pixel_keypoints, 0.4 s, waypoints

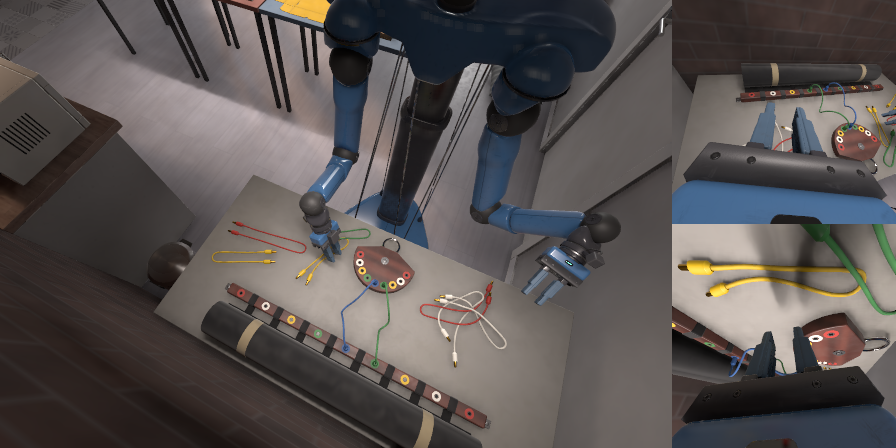R -7 106 1056, 29 75 59, 61 -62 49, 27. L 495 178 766, -64 76 12, -70 -64 31, 27. Base. Camera 1080, -1 -43 -90

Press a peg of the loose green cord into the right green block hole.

R496498518492538530497524536 L730550501687595500704613500 B500500500
